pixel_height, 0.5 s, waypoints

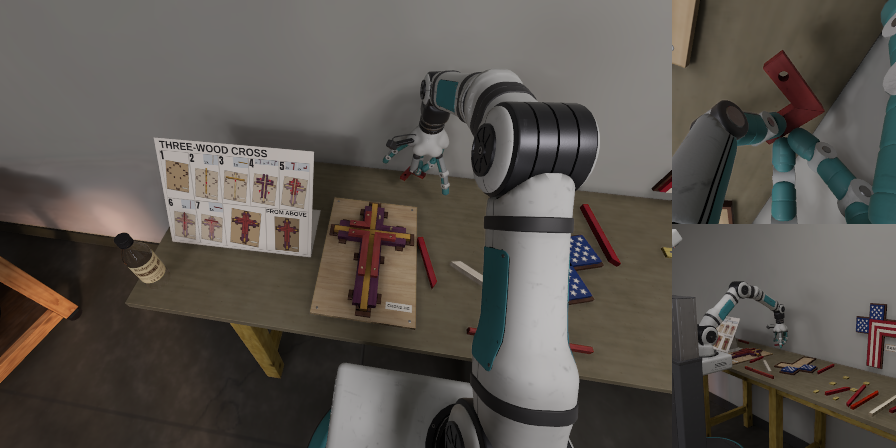R 238 635 677, 4 100 7, 63 -8 77, 6, tips 0 -11 144, 95 -31 142, 6 9 145, -6 9 145, -94 -31 143. Base. Camera 705, 0 80 60, 100 0 0

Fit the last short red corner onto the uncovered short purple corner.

R432170110531446487494t500511494i495502503m494492494r506491494l504501502 B500500500
